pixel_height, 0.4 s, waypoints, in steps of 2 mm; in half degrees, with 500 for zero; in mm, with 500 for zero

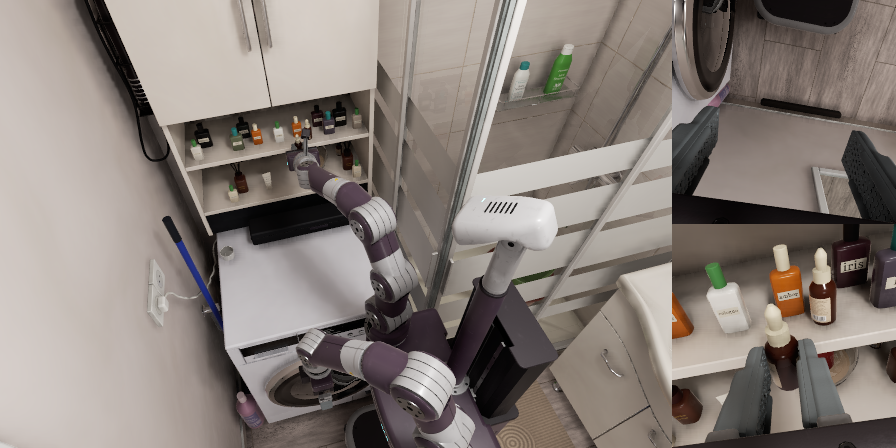R -155 831 1046, -21 31 93, 98 0 22, 23. L -83 1062 378, 0 100 0, 24 0 -97, 94. Camera 2062, -3 76 65, 100 4 0

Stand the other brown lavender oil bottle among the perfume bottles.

R294142626500495500483 L321384500500500500500
